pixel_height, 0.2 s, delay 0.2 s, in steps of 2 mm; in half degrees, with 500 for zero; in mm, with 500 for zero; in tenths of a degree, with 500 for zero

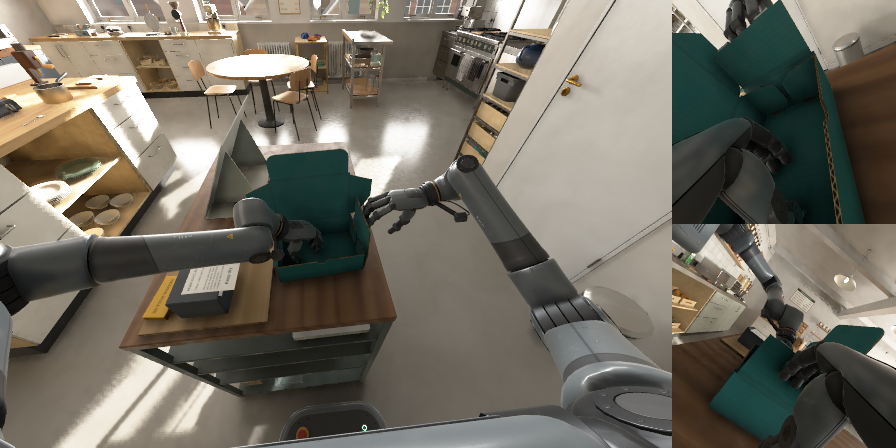R 123 451 424, -53 84 -9, -84 -53 -12, 71, tips 17 3 123, 27 90 125, 6 91 124, -16 90 121. L -85 532 391, 1 100 0, -79 1 -61, 44, tips 17 -16 123, 26 -77 125, 6 -77 125, -15 -77 121. Base. Camera 1411, 0 72 69, 100 0 0

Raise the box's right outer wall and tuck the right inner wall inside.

R369224482499500512501t500500500i500499500m500500501r500500500 L306256432498499501504t502503501i500498500m500499501r500500500 B500500500
